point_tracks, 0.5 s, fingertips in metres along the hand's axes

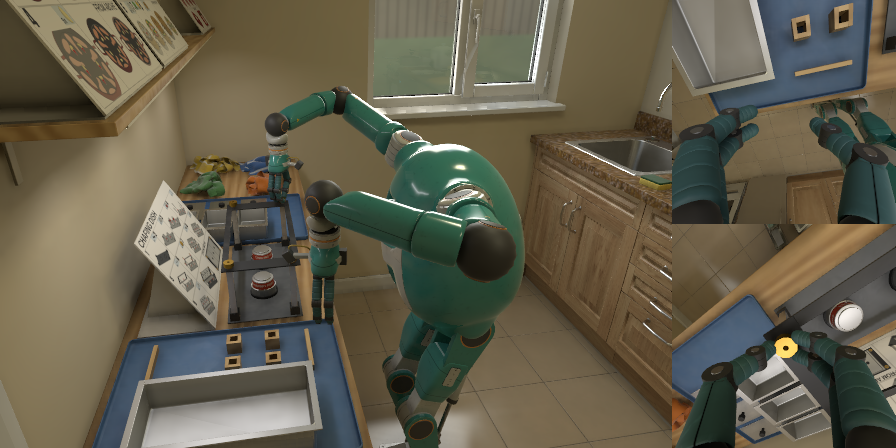R -175 -88 1551, 1 90 43, -37 40 -84, 15, tips 0 -16 145, 12 16 146, -12 15 146. L -20 167 980, 1 91 42, 10 -42 90, 57, tips 0 38 145, 12 -37 147, -12 -37 147. Base. Camera 775, -1 -90 -43
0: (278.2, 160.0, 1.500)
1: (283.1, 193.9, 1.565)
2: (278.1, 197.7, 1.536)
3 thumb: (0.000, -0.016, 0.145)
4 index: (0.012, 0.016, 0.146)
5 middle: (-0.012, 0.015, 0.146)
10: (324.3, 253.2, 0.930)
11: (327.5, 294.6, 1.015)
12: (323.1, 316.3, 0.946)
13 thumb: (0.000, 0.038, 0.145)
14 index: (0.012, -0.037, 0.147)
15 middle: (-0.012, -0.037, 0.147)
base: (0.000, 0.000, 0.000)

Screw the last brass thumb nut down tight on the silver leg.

0: (278.0, 160.2, 1.497)
1: (281.4, 193.4, 1.568)
2: (279.1, 198.5, 1.529)
3 thumb: (0.000, -0.021, 0.144)
4 index: (0.012, 0.021, 0.146)
5 middle: (-0.012, 0.021, 0.146)
10: (324.2, 253.4, 0.930)
11: (327.4, 294.7, 1.015)
12: (323.0, 316.6, 0.945)
14 index: (0.012, -0.038, 0.147)
